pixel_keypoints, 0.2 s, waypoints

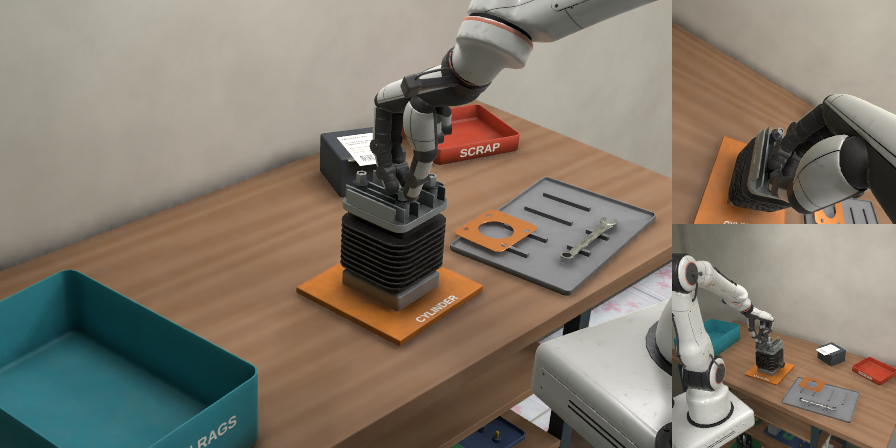R 94 -56 1517, -3 87 49, -53 -43 73, 5, tips 21 53 177, 34 79 178, 9 79 177, -14 60 80, -31 59 72. Base. Camera 904, 2 -87 -49

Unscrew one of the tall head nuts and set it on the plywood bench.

R574305496574434495562420498t500497500i500504501m500505501r500500500l501499501 B500500500
